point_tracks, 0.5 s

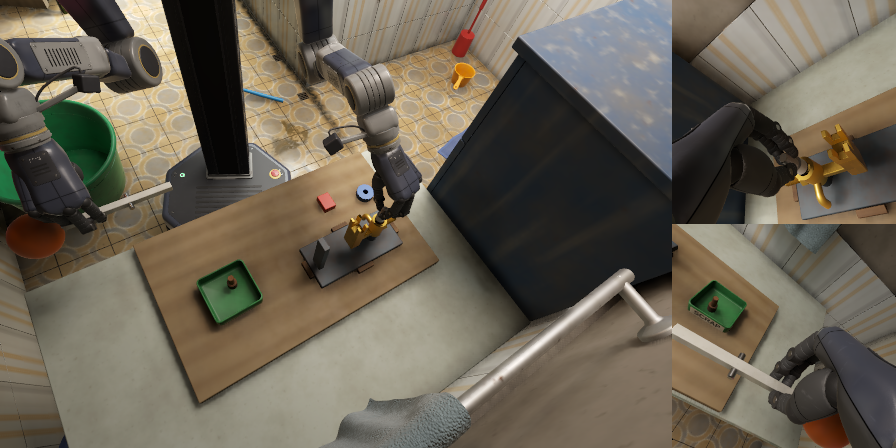R -396 -15 599, -15 45 88, 52 79 -32, 7, tips 15 33 125, 24 54 126, 6 55 125, -10 43 56, -22 42 51. L 96 -30 739, -11 51 85, -67 -67 32, 2, tips 14 -38 124, 24 -55 125, 6 -55 125, -10 -43 56, -22 -41 51. Base. Camera 783, 15 -45 -88
0: (53.0, 171.3, 0.493)
1: (89.0, 207.1, 0.603)
2: (94.2, 220.1, 0.595)
3: (0.015, 0.033, 0.125)
4: (0.024, 0.054, 0.126)
5: (0.006, 0.055, 0.125)
6: (-0.010, 0.043, 0.056)
7: (-0.022, 0.042, 0.051)
10: (398.4, 170.4, 0.637)
11: (379.2, 204.5, 0.743)
12: (387.1, 211.9, 0.736)
13: (0.014, -0.038, 0.124)
14: (0.024, -0.055, 0.125)
15: (0.006, -0.055, 0.125)
16: (-0.010, -0.043, 0.056)
17: (-0.022, -0.041, 0.051)
base: (0.000, 0.000, 0.000)

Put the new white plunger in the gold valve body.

0: (52.8, 171.3, 0.493)
1: (89.5, 208.7, 0.602)
2: (93.3, 218.4, 0.596)
3: (0.017, 0.050, 0.119)
4: (0.022, 0.045, 0.122)
5: (0.005, 0.048, 0.121)
6: (-0.011, 0.043, 0.056)
7: (-0.021, 0.041, 0.052)
10: (392.7, 177.9, 0.660)
11: (375.9, 211.0, 0.766)
12: (382.8, 217.3, 0.759)
13: (0.015, -0.049, 0.120)
14: (0.022, -0.049, 0.123)
15: (0.006, -0.050, 0.123)
17: (-0.021, -0.041, 0.052)
